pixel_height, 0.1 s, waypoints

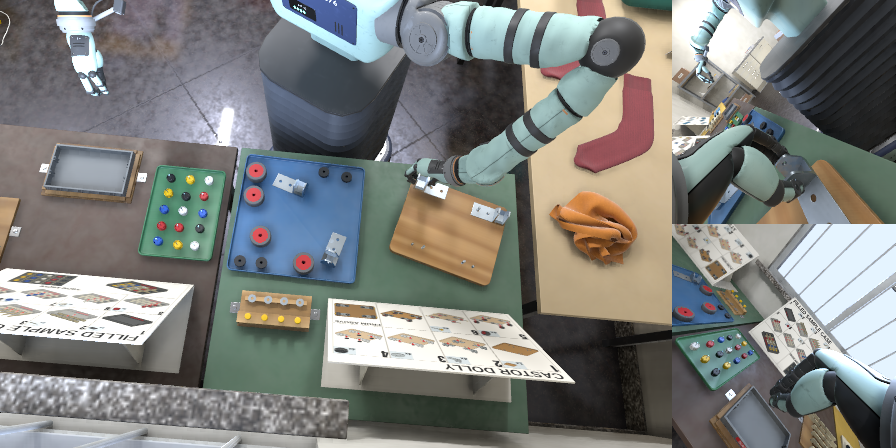R -435 846 576, 1 98 -17, 6 -18 -98, 0, tips 12 34 104, 18 42 105, 4 41 105. L 266 995 456, 0 100 0, 93 0 -36, 22, tips 13 -21 104, 18 -56 105, 3 -56 105. Base. Camera 1065, 6 94 32, 100 -6 0

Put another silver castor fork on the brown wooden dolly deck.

R102088219500501500500t500504499i500497499m500499500 L422180066500500500485t501484495i500509497m501506498 B500500500
